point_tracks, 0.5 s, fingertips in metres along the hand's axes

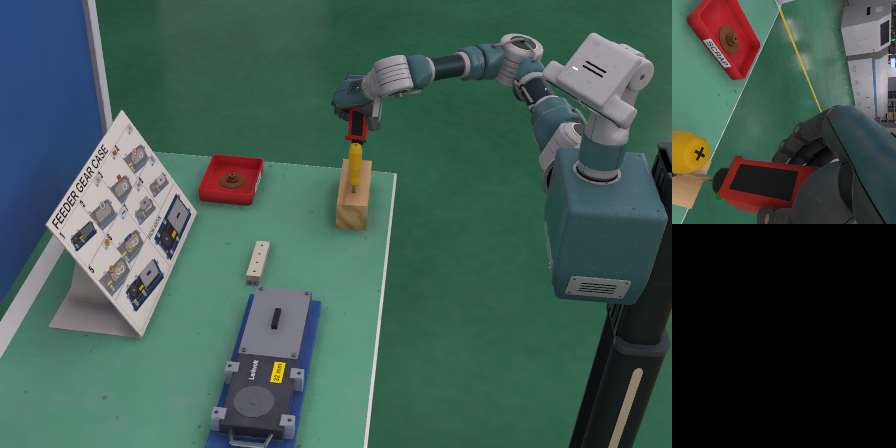R 46 -245 1990, 16 33 93, -95 -20 24, 36, tips 15 16 125, 21 67 125, 4 69 125, -12 70 121, -27 69 109. Base. Camera 1236, 3 -80 -60
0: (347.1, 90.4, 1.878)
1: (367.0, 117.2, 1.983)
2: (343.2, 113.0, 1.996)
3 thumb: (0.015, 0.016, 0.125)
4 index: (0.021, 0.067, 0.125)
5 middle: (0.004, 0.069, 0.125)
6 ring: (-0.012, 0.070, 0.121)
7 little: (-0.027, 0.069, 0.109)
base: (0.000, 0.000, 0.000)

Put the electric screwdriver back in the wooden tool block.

0: (346.5, 107.3, 1.903)
1: (362.9, 132.3, 2.010)
2: (346.0, 129.2, 2.019)
3 thumb: (0.014, 0.050, 0.115)
4 index: (0.021, 0.049, 0.120)
5 middle: (0.004, 0.059, 0.122)
6 ring: (-0.012, 0.068, 0.121)
7 little: (-0.027, 0.067, 0.109)
